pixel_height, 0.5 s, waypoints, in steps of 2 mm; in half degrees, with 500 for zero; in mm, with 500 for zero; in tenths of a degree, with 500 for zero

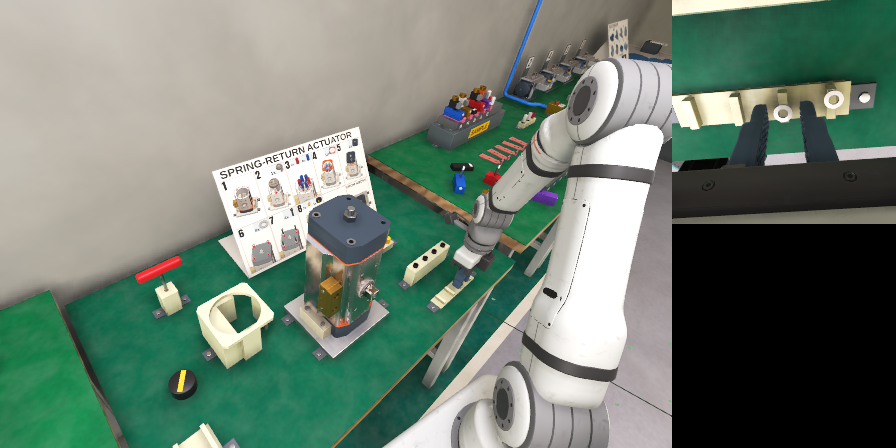R 378 683 615, 0 100 0, 73 0 68, 26. Base. Camera 1451, 5 65 76, 100 -8 0

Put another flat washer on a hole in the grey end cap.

R460280382500500500483
